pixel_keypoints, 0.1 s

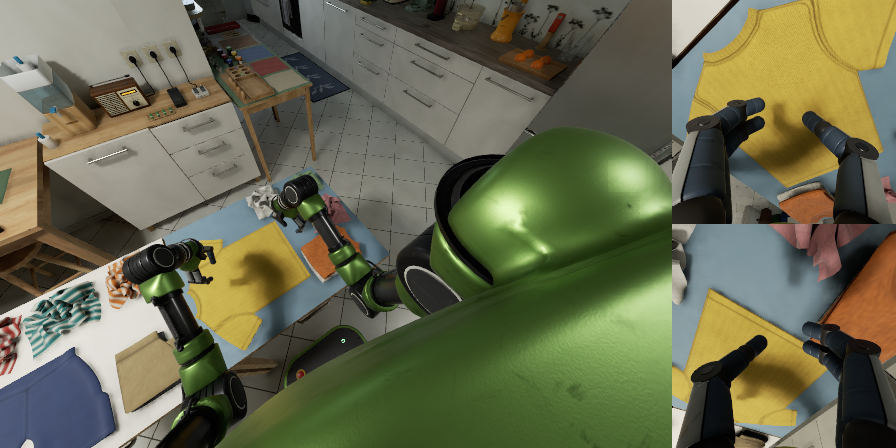R -165 6 830, 0 53 85, 96 25 -16, 39, tips 0 -27 145, 12 28 146, -12 28 146. L -419 150 740, 0 53 85, 7 -85 53, 41, tips 0 29 145, 12 -29 146, -12 -29 146. Base. Camera 1637, 0 -53 -85

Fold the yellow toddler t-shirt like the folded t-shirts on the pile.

R442470521444496518455502518t500501500i500497499m500497499 L351532538374544529369566537t500496499i500504499m500504499 B500500500
